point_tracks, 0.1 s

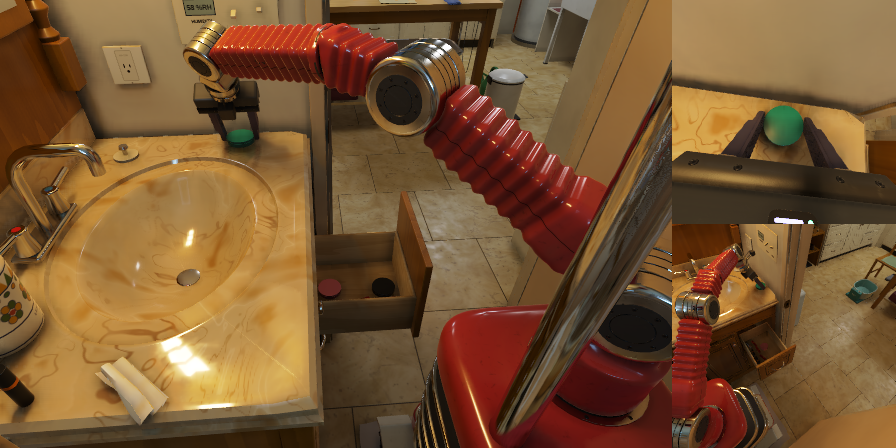R -233 -220 1005, -3 34 94, 100 -5 5, 67. Camera 1440, -1 -77 -64
0: (228.6, 102.4, 0.893)
1: (221.0, 133.5, 1.003)
2: (257.1, 131.9, 1.008)

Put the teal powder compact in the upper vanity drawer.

0: (231.4, 91.4, 0.872)
1: (224.3, 124.2, 0.982)
2: (259.1, 122.8, 0.986)
